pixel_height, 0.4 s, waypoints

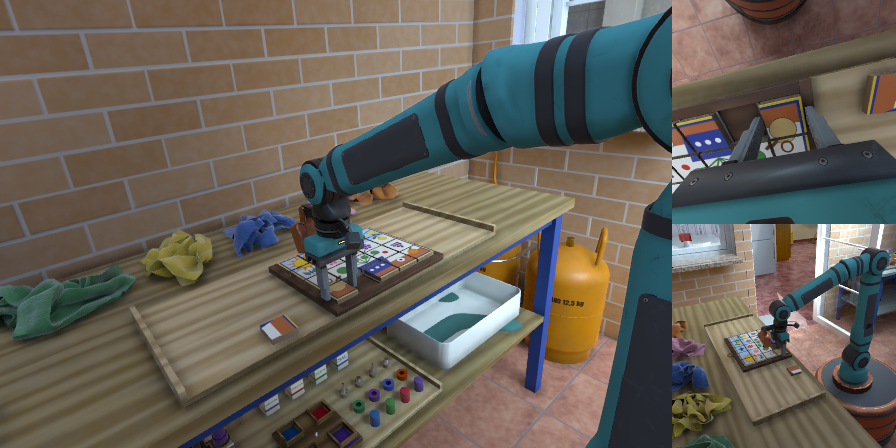R -31 411 695, 0 100 0, -78 0 -62, 58. Camera 457, -3 37 93, 100 9 0

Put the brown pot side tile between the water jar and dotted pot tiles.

R323282069500502500500
